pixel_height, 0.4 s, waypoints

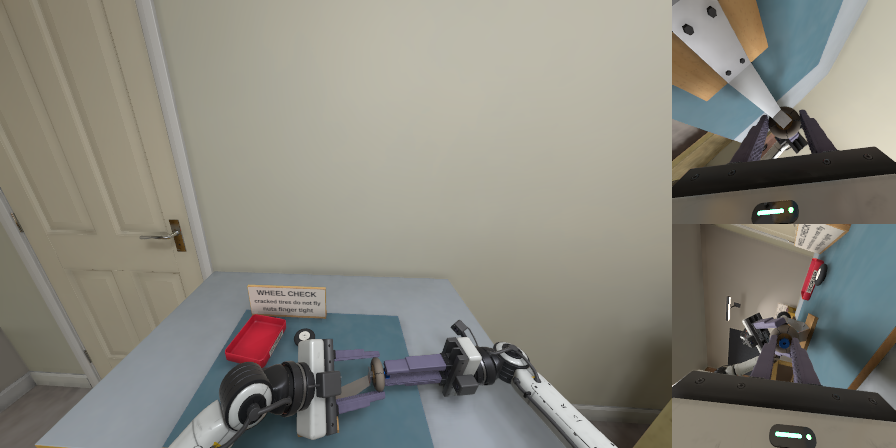R 110 445 322, -100 0 -9, -1 99 12, 26. L 78 446 321, 79 44 43, -6 -63 77, 58. Base. Camera 537, 0 35 94, 100 0 0

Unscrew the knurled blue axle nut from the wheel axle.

R389372092437501495484 L373373091500500500489 B500500500
